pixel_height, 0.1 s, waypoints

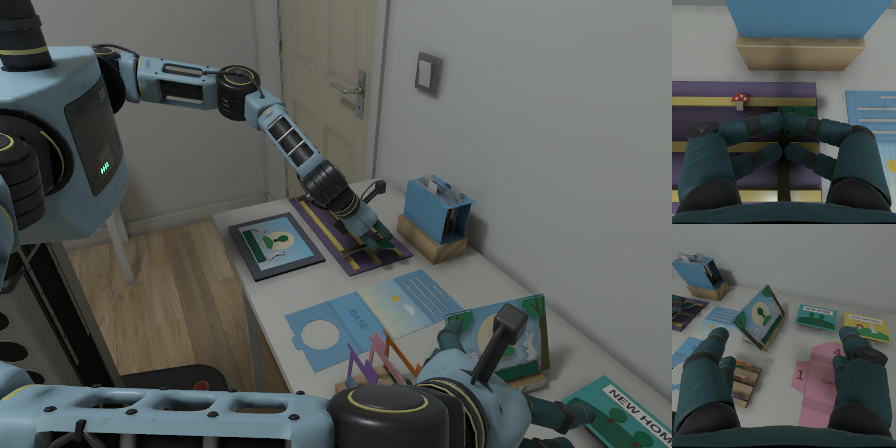R 171 342 240, 63 51 59, 69 0 -73, 112, tips 19 -66 131, 19 66 131, -19 66 131, -19 -66 131. L 111 539 747, 55 79 27, 45 -1 -89, 0, tips 19 6 108, 19 -8 108, -19 -9 109, -19 9 110. Base. Camera 565, 1 56 83, 100 -3 0

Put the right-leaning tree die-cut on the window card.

R501381223m500500500r500500500 L346230026501498500500t500499499i500502499m500503498r500497498 B500500500
